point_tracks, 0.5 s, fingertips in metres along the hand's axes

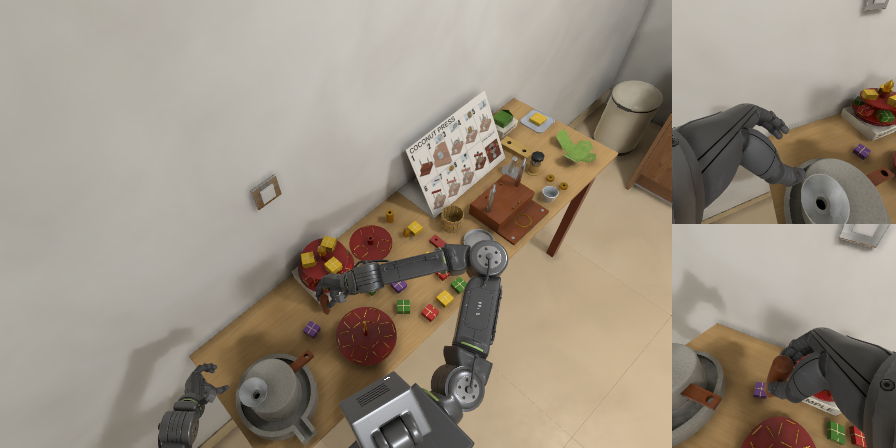R -32 219 1335, -26 77 58, -64 -59 50, 21, tips 13 21 105, 19 54 105, 6 54 106, -9 36 47, -18 35 43. L -305 401 1220, 52 13 84, 64 59 -49, 52, tips 13 -7 105, 20 -72 106, 6 -71 105, -8 -33 56, -18 -33 50. Base. Camera 2257, -11 -57 -81
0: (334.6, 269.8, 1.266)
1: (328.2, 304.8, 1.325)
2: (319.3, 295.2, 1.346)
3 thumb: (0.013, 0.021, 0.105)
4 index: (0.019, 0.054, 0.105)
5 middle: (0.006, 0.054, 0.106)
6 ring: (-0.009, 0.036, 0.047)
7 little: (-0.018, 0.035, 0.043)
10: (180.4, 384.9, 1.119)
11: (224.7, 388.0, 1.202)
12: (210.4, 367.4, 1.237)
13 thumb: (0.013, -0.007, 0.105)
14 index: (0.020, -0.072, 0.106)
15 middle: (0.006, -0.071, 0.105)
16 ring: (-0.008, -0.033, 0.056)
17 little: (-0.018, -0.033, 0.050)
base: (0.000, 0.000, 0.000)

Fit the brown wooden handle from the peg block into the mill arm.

0: (316.8, 306.9, 1.276)
1: (309.6, 337.9, 1.340)
2: (304.3, 331.4, 1.353)
3 thumb: (0.014, 0.038, 0.100)
4 index: (0.018, 0.046, 0.102)
5 middle: (0.005, 0.045, 0.103)
6 ring: (-0.009, 0.036, 0.046)
7 little: (-0.018, 0.034, 0.043)
10: (180.3, 384.9, 1.119)
11: (224.7, 388.0, 1.202)
12: (210.2, 367.4, 1.237)
16 ring: (-0.008, -0.034, 0.055)
